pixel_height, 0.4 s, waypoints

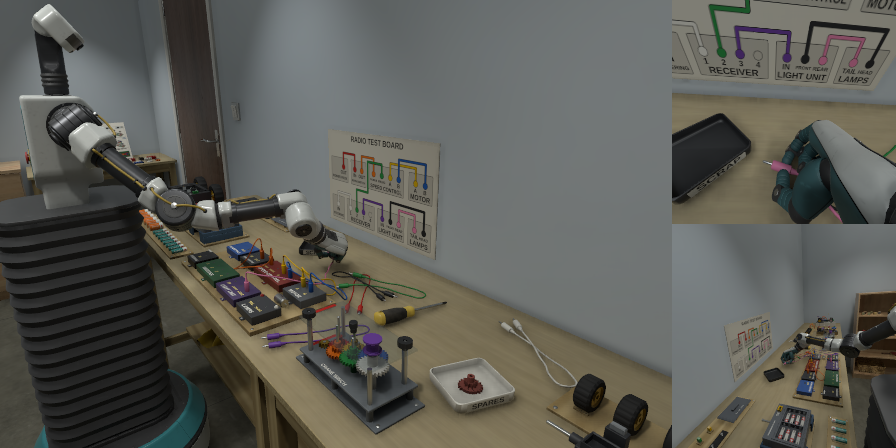R -32 510 1252, -15 86 49, 96 1 28, 0, tips 18 36 106, 18 57 108, 7 44 62, -10 41 56, -22 42 50. Base. Camera 533, -1 31 95, 100 3 0

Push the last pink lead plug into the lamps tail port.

R327252041501501499501t501512493i503488492m500501500r500501500l500500500 B500500500
